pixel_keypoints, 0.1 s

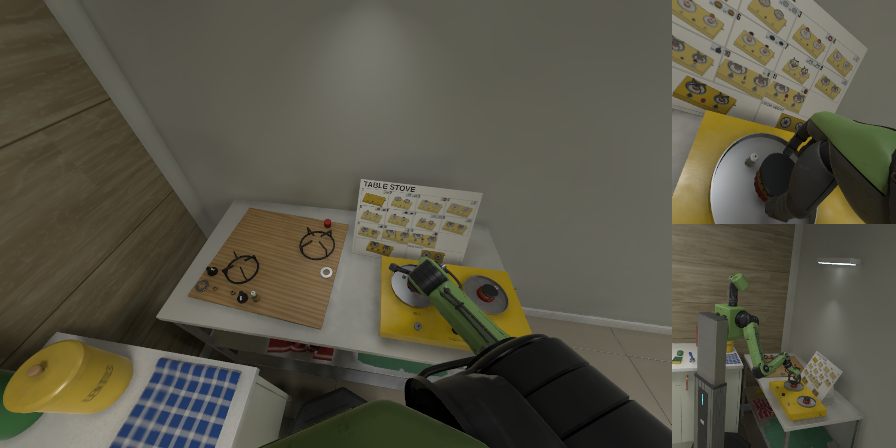R 263 183 729, 0 66 75, 58 -62 54, 37, tips 14 12 124, 16 85 125, 6 45 63, -10 43 56. Base. Head -18 48. Camera 1614, 0 -67 -74

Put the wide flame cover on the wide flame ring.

R591551494576592492584569498t500496500i500504500m500500500r500500500 B500500500
